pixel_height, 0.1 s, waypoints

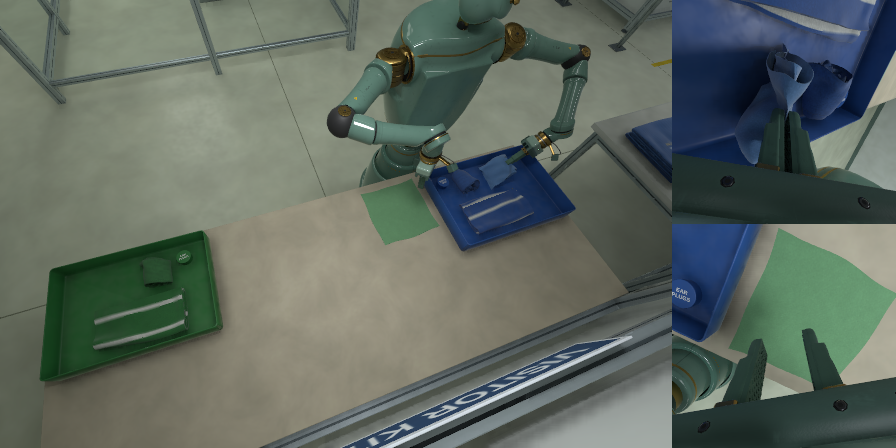R 356 902 646, 12 99 -7, -49 0 -87, 36. L 775 992 819, -64 73 -23, -69 -68 -24, 3. Base. Camera 1094, 4 89 46, 100 -4 0

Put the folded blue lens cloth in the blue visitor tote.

R422180192500499500500 L510161100501500499501 B500500500
